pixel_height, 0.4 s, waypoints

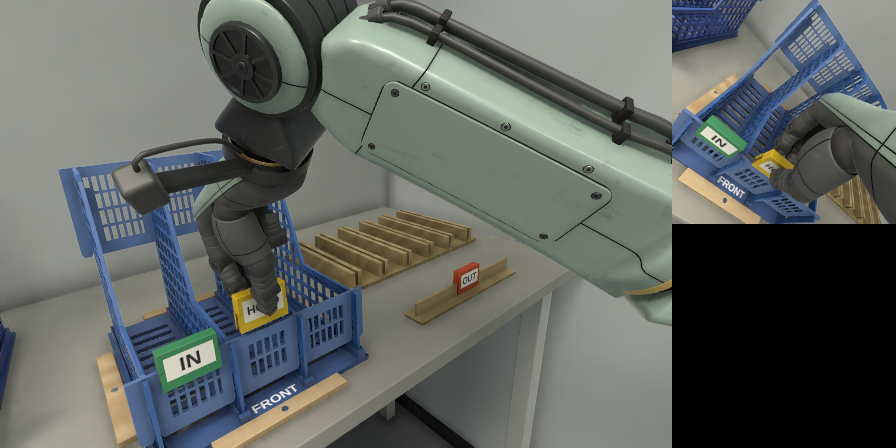R -90 189 353, 13 98 15, -61 -4 79, 7, tips 19 42 148, 32 67 150, 8 68 149, -13 52 68. Camera 325, -1 31 95, 100 5 0

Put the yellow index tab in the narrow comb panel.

R260301126500500500493t502518494i498490496m499491496r500500500
